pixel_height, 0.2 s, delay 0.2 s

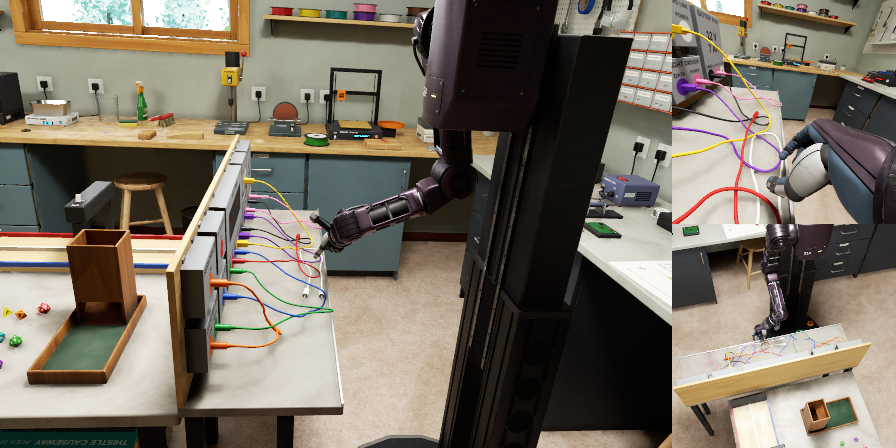R -12 561 1183, -50 83 24, 32 -8 94, 14, tips 12 21 104, 13 58 106, 5 36 62, -8 34 56, -18 33 50. Base. Camera 611, 2 38 93, 100 -6 0

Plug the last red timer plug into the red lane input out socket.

R308247064495464501501t500500500i500500500m500500500r500500500l500500500 B500500500
